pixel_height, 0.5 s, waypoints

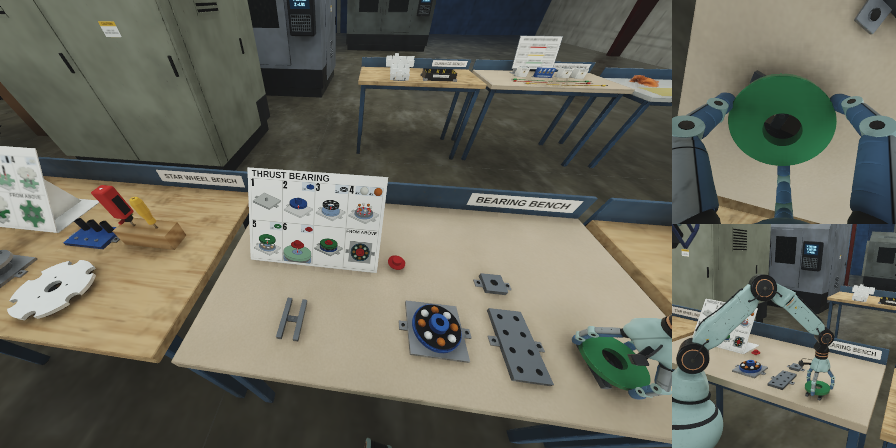R 645 596 160, 0 100 0, 13 0 99, 114, tips 0 -67 147, 56 32 147, -56 32 147. Base. Camera 632, 0 70 71, 100 0 0

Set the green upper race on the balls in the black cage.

R589342083500490501485t500513501i484491501m517490500 B500500500
